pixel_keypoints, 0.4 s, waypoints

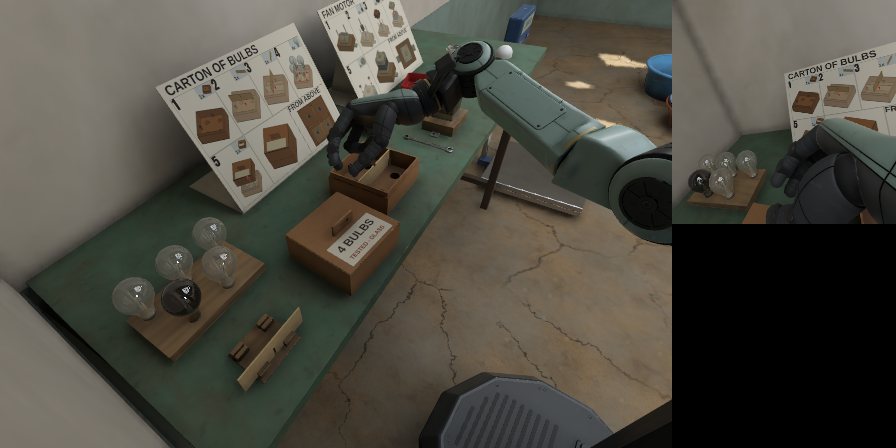R 19 -109 634, -45 89 -1, -81 -41 42, 19, tips 19 37 149, 31 75 150, 8 76 150, -13 49 80. Camera 546, -6 -70 -71

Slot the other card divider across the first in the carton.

R498393311479511343459496347t500500500i500500500m500500500r500500500
